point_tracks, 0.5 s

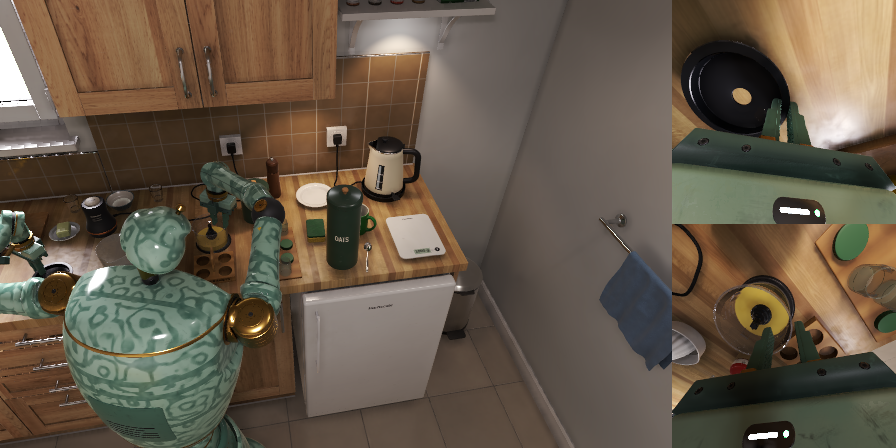R -396 -5 1644, -10 72 68, 94 28 -17, 30. L -982 152 1593, -1 74 68, -90 -30 31, 11. Base. Camera 1215, 2 -74 -67
0: (216.7, 194.7, 1.562)
1: (212.6, 219.4, 1.648)
2: (225.9, 223.5, 1.640)
10: (23.1, 243.4, 1.511)
11: (35.3, 267.5, 1.597)
12: (41.9, 270.5, 1.588)
base: (0.000, 0.000, 0.000)

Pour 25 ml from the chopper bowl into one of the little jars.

0: (220.9, 204.4, 1.593)
1: (216.1, 228.0, 1.680)
2: (230.4, 232.4, 1.671)
10: (23.8, 244.2, 1.514)
11: (36.8, 268.6, 1.598)
12: (41.1, 270.7, 1.592)
